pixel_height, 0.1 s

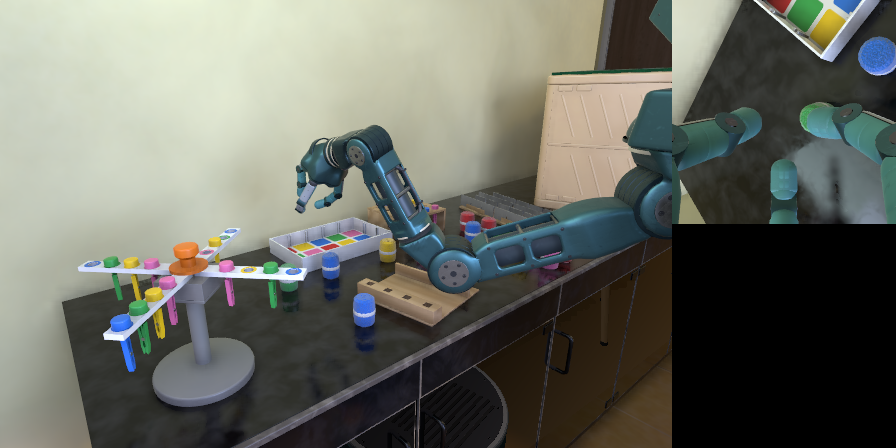R -72 254 924, -40 78 49, 49 63 -60, 35, tips 0 -25 152, 23 13 153, -23 13 152. Base. Camera 475, -1 32 95, 100 4 0

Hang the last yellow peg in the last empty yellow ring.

R321196211500510500501t500500500i500500500m500500500 B500500500
